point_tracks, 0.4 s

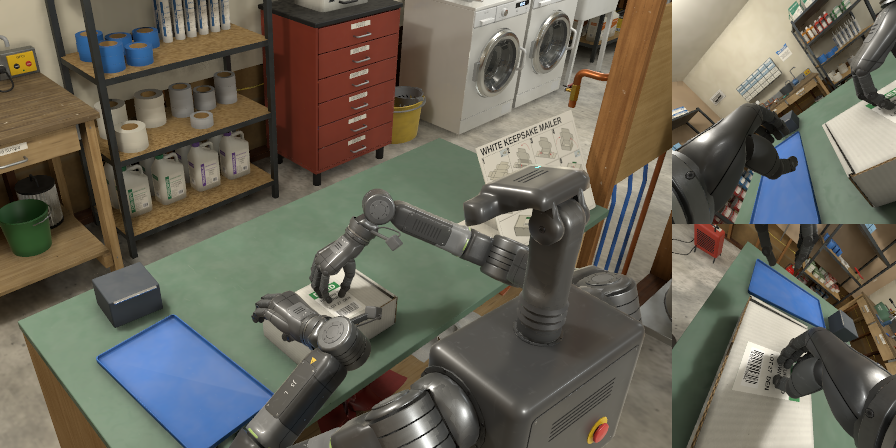R -3 157 1437, -4 84 54, -89 22 -40, 17, tips 14 30 125, 21 63 125, 4 62 126, -13 63 122, -27 65 109. L -109 194 1256, -40 45 80, 54 82 -19, 37, tips 15 -21 124, 21 -73 126, 4 -73 125, -12 -73 122, -27 -75 110. Base. Camera 1869, 1 -84 -54
0: (335.9, 249.1, 1.373)
1: (341.2, 291.4, 1.444)
2: (326.3, 295.8, 1.429)
3: (0.014, 0.030, 0.125)
4: (0.021, 0.063, 0.125)
5: (0.004, 0.062, 0.126)
6: (-0.013, 0.063, 0.122)
7: (-0.027, 0.065, 0.109)
10: (300.6, 301.3, 1.160)
11: (286.3, 335.4, 1.251)
12: (270.9, 310.6, 1.262)
13: (0.015, -0.021, 0.124)
14: (0.021, -0.073, 0.126)
15: (0.004, -0.073, 0.125)
16: (-0.012, -0.073, 0.122)
17: (-0.027, -0.075, 0.110)
base: (0.000, 0.000, 0.000)

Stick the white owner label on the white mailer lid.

0: (343.3, 253.7, 1.357)
1: (348.2, 296.4, 1.429)
2: (333.5, 300.7, 1.414)
3: (0.015, 0.031, 0.125)
4: (0.022, 0.063, 0.125)
7: (-0.028, 0.065, 0.109)
10: (287.5, 299.9, 1.151)
11: (276.5, 337.2, 1.239)
12: (260.5, 312.7, 1.252)
13: (0.014, -0.020, 0.124)
15: (0.004, -0.073, 0.126)
17: (-0.027, -0.076, 0.110)
